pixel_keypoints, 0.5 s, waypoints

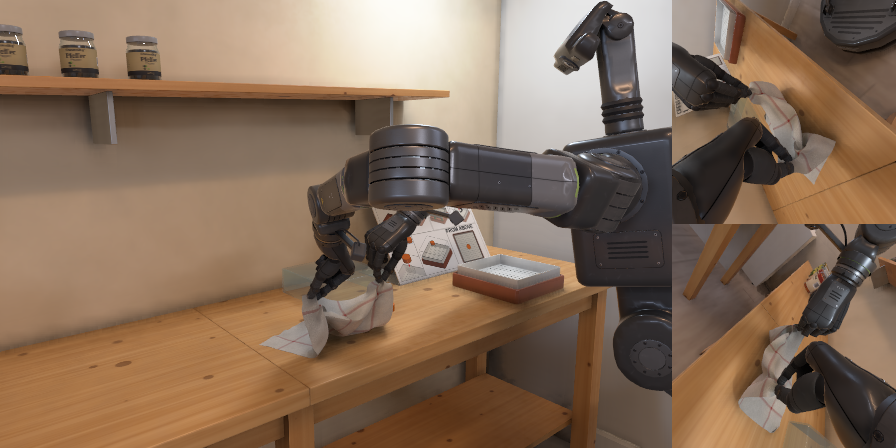R 100 115 1141, -16 90 41, -80 13 -59, 0, tips 15 40 123, 17 54 124, 6 45 63, -10 43 56, -22 42 51. L -39 139 1045, -56 76 33, -68 -19 -71, 0, tips 14 -38 126, 18 -51 126, 6 -44 68, -10 -42 60, -21 -40 54. Base. Camera 1156, -2 -98 -18

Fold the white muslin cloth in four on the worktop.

R541524528536595524529597524t501507498i501494498m500499501r500500500l500500500 L503556531467626516474628515t502490497i500508497m500500500r500500500l500500499 B500500500
